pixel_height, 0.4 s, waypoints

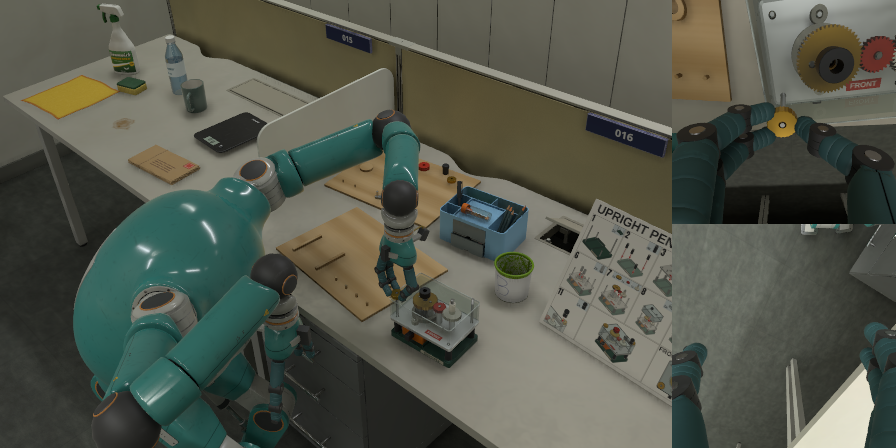R -146 970 874, 0 100 0, 28 0 96, 126, tips 0 -75 146, 12 74 147, -12 74 147. L 55 1064 1194, -5 100 -4, 61 0 -80, 15, tips 0 17 145, 12 -15 146, -12 -14 146. Base. Camera 1196, -4 59 81, 100 7 0

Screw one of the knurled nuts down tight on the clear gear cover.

L396290131500604499486t500486495i500510497m500508497 B500500500
